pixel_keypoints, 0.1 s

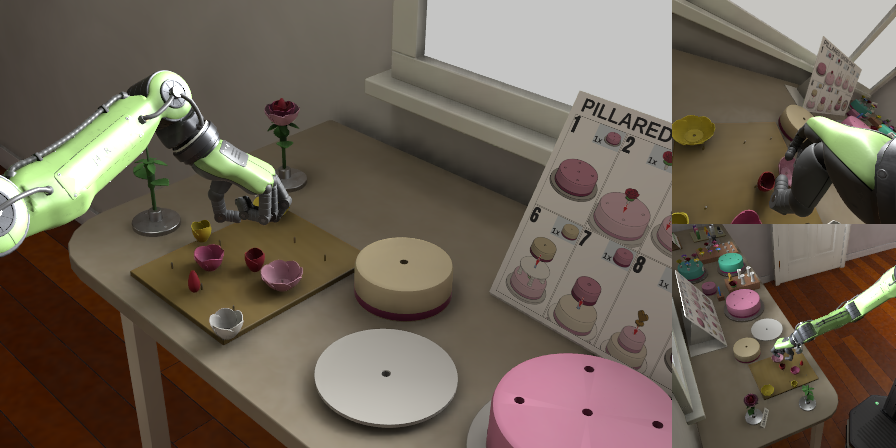R -118 2 1236, 1 84 54, 100 1 -5, 13, tips 18 27 106, 17 67 108, 6 43 74, -10 40 66. Base. Camera 734, 0 -85 -52

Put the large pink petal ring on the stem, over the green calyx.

R433416486424529487452532483t500499500i500501500m500500500r500500500 B500500500
